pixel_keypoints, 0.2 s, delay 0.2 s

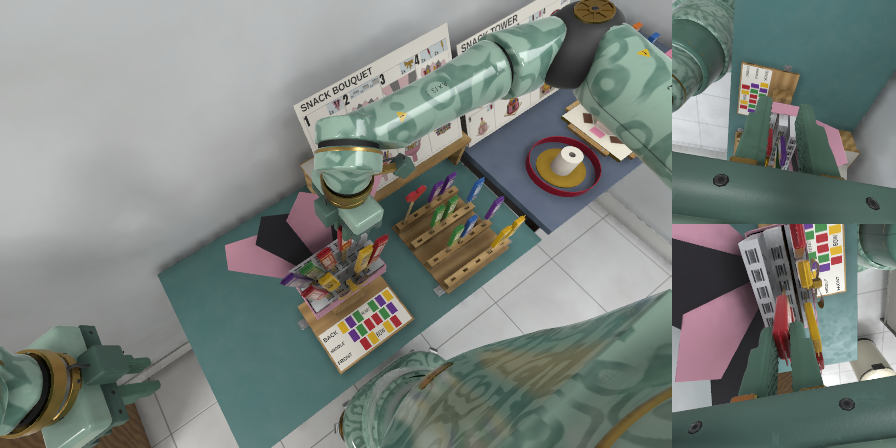R 14 8 591, 0 46 89, 58 73 -37, 12. L -241 191 443, 20 31 93, -57 -74 37, 22. Base. Camera 905, -5 -43 -90

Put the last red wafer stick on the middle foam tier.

R509463552503508541512525545 L218743500 B500500500
